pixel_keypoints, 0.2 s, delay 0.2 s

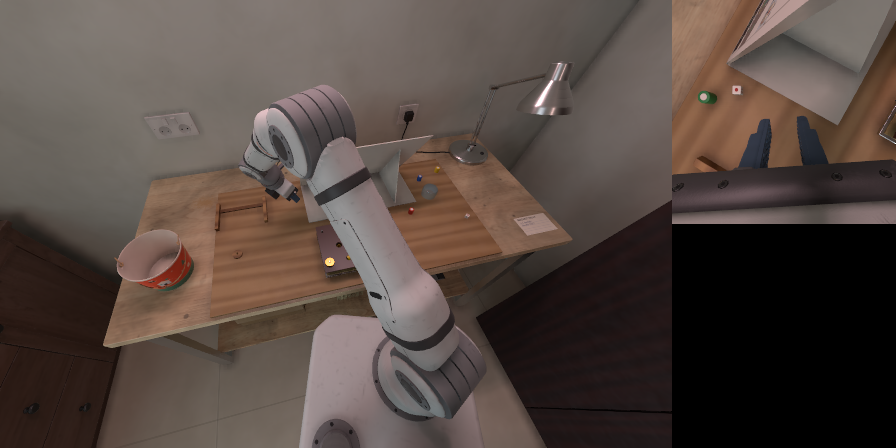R -151 -96 853, 28 29 92, 74 55 -40, 27. Base. Head 5 54. Camera 1543, 0 -59 -81

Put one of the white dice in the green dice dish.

R437416581452435569459445568 B500500500 E500500
